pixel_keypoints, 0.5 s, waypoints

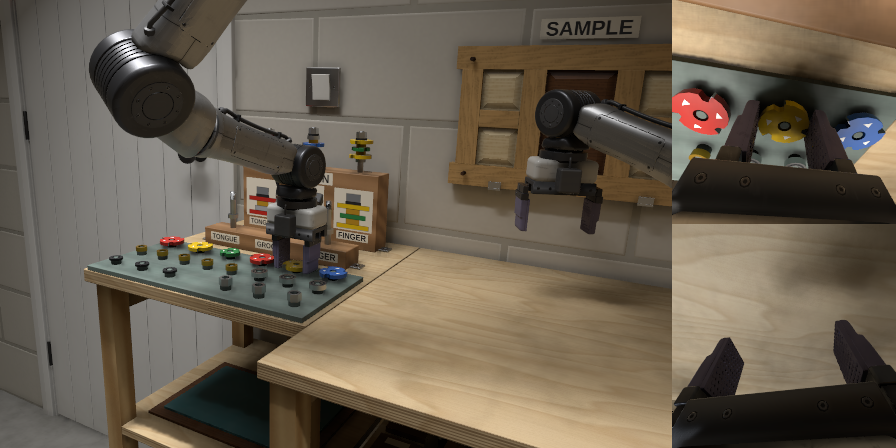R 352 -2 880, -3 97 24, 100 5 -7, 94. L -71 68 974, -3 97 24, 88 14 -45, 49. Base. Camera 325, 3 -97 -24

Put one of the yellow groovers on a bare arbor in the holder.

L462440496474543499447535493 B500500500
